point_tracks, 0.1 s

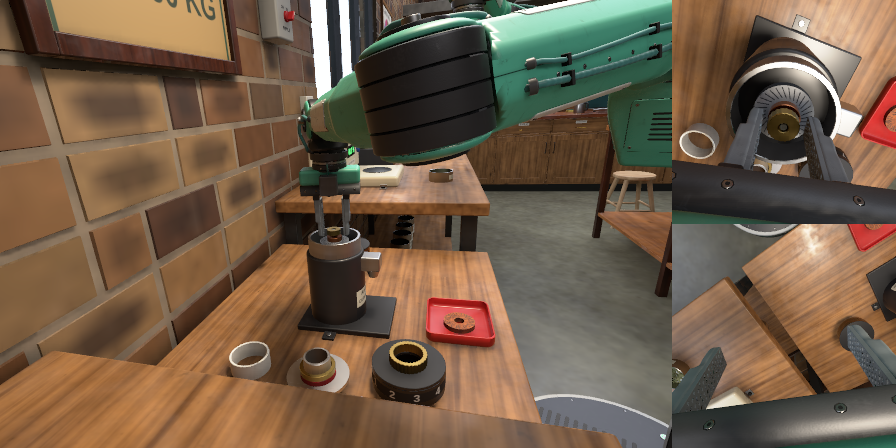R 292 -333 821, 7 95 31, -61 29 -74, 110. L -4 9 717, 6 95 32, 99 -3 -10, 37. Camera 429, -6 -95 -32
0: (467.1, 15.4, 0.783)
1: (473.8, 75.7, 0.869)
2: (453.9, 75.0, 0.773)
10: (328.6, 167.0, 0.678)
11: (347.4, 227.2, 0.714)
12: (318.4, 228.1, 0.720)

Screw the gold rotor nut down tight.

0: (467.0, 15.5, 0.784)
1: (473.7, 75.8, 0.870)
2: (453.8, 75.0, 0.773)
10: (328.6, 167.3, 0.678)
11: (347.4, 227.3, 0.714)
12: (318.4, 228.3, 0.720)
